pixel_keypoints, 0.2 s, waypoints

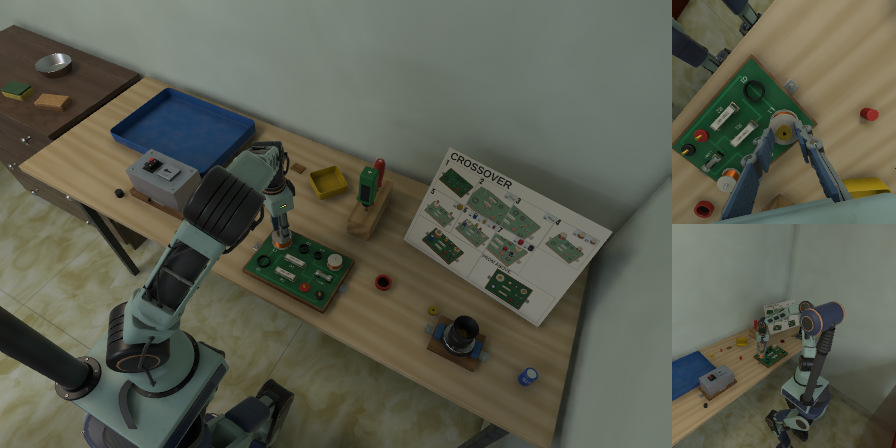R -154 17 1153, 0 61 80, -53 -68 51, 36. Base. Camera 1010, 1 -60 -80

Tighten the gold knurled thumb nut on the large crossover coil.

R439466500449518500439497500
